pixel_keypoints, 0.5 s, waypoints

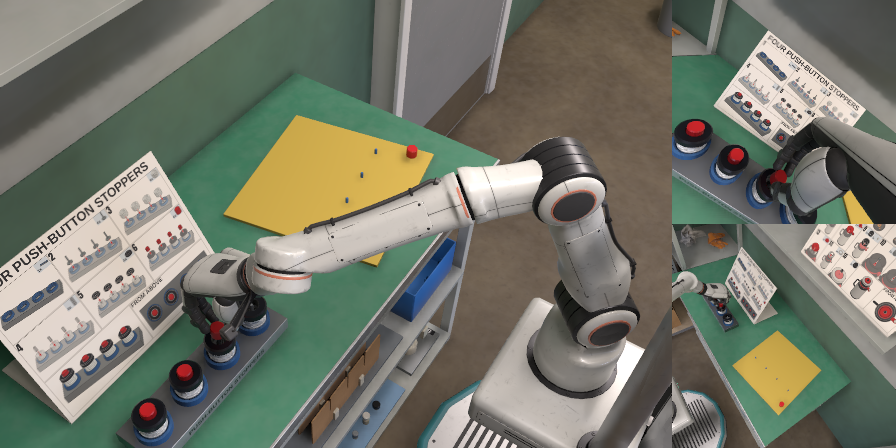R -210 181 1290, -4 66 75, -83 -45 34, 17, tips 21 47 177, 34 85 178, 9 87 178, -15 61 79, -31 60 72. Base. Camera 1201, 0 -67 -74

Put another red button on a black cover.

R377600509388663510378653506t501510497i499494498m500495498r500500500l501500500 B500500500
